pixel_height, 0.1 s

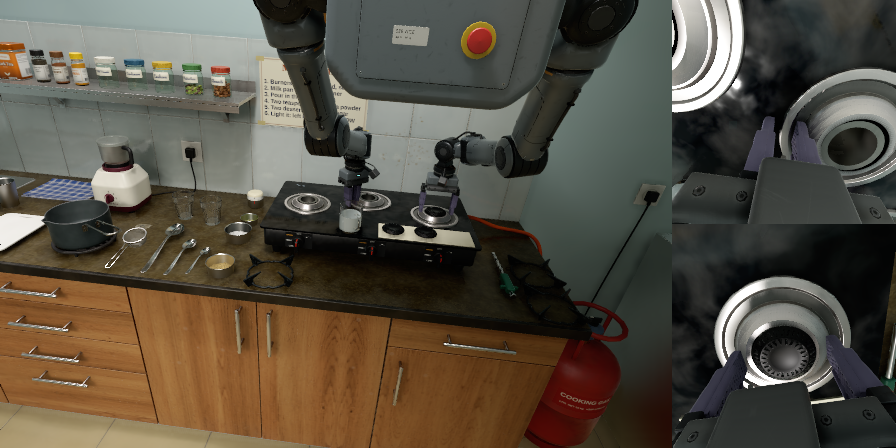R 376 560 1193, 0 100 0, 99 0 -10, 92. L 91 573 1242, 0 100 0, 83 0 56, 23. Base. Camera 693, 3 47 88, 100 -6 0

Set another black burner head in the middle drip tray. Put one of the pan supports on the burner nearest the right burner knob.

R435208134500500500501 L351201120500500500492 B500500500
